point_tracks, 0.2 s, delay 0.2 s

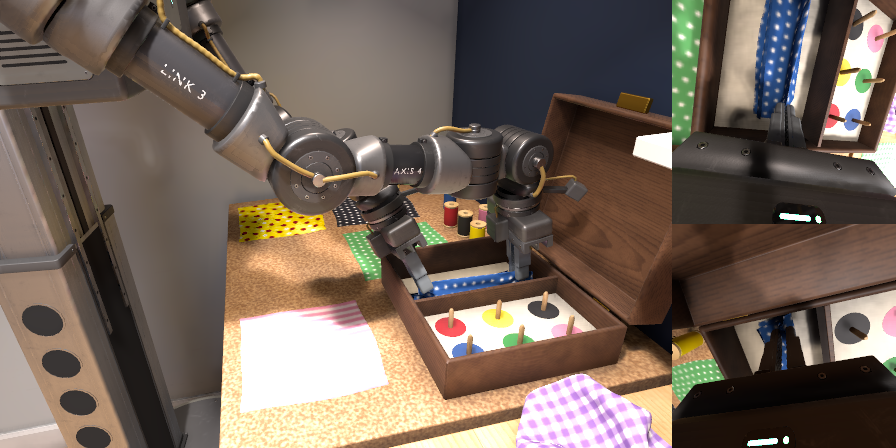R 303 74 745, 22 84 50, 19 47 -86, 8. L 141 96 724, 48 85 21, 16 15 -97, 2. Camera 461, -6 -90 -44
0: (516.6, 206.0, 0.685)
1: (513.2, 263.2, 0.757)
2: (522.5, 272.5, 0.733)
10: (388.7, 218.8, 0.698)
11: (424.9, 284.2, 0.713)
12: (420.1, 280.4, 0.735)

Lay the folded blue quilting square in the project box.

0: (520.4, 216.0, 0.678)
1: (516.7, 272.8, 0.750)
2: (526.2, 282.6, 0.726)
10: (392.1, 229.1, 0.689)
11: (428.0, 295.2, 0.705)
12: (422.8, 290.6, 0.727)
